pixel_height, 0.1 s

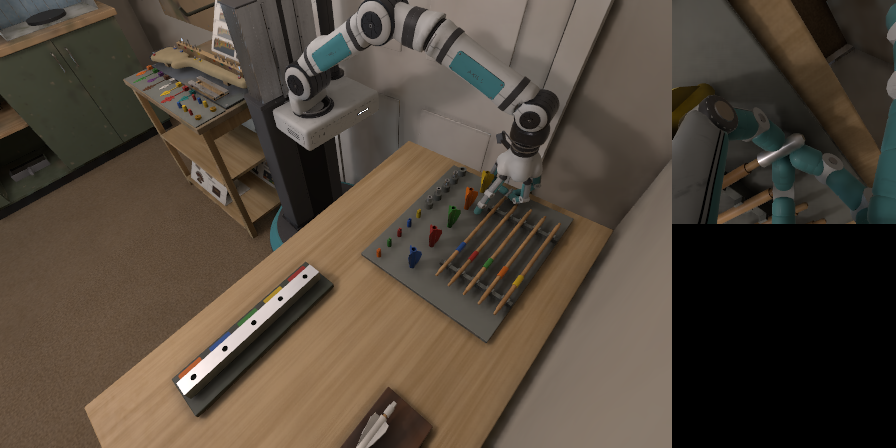R 387 698 647, 4 100 -1, 71 -4 -70, 10, tips 0 -13 133, 101 -33 138, 7 11 132, -8 11 133, -101 -33 138. Base. Camera 718, -9 76 64, 99 11 0

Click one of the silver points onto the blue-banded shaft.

R508195020500500500490t500502499i501499500m499498498r501499499l500500500 B500500500
